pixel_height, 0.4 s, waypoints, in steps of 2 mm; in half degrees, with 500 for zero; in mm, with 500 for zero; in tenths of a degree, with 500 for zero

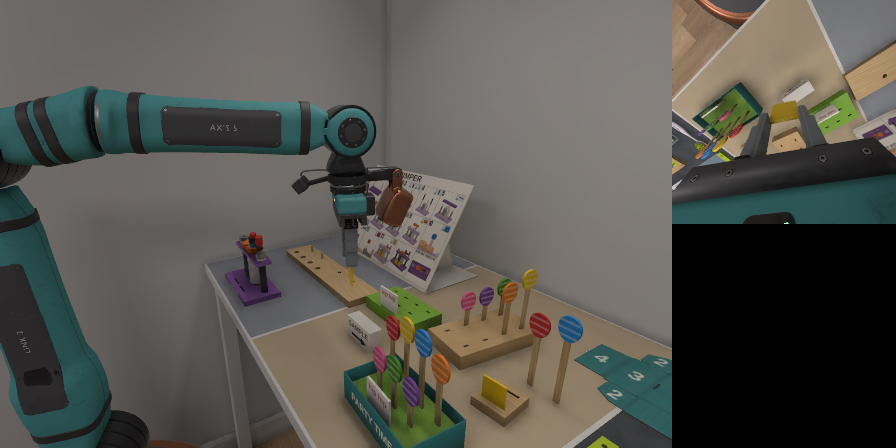R 16 273 655, 0 100 -1, -10 1 99, 39. Base. Camera 1281, -1 31 95, 100 4 0

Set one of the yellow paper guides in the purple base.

R308245505501393500492
